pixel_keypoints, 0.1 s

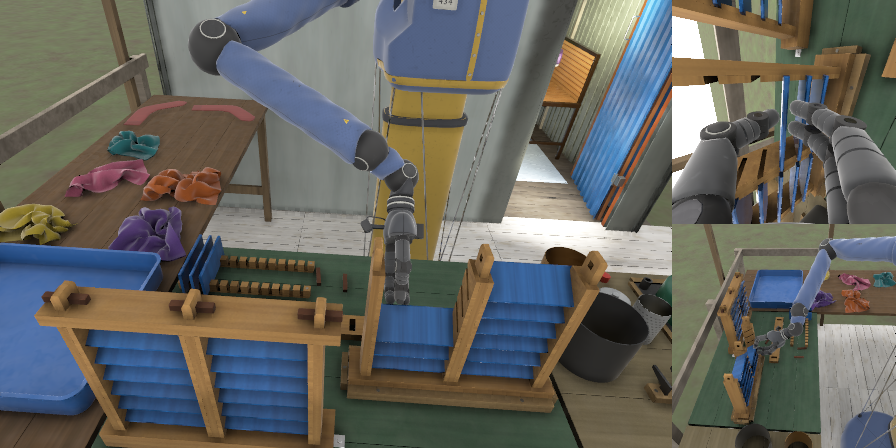R 129 144 836, -7 95 -29, 2 29 96, 12, tips 0 -18 176, 15 17 178, -15 17 178. Base. Camera 1613, 4 -80 -59

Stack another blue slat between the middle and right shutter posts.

R556495517555576517555580523t500499500i500500500 B500500500
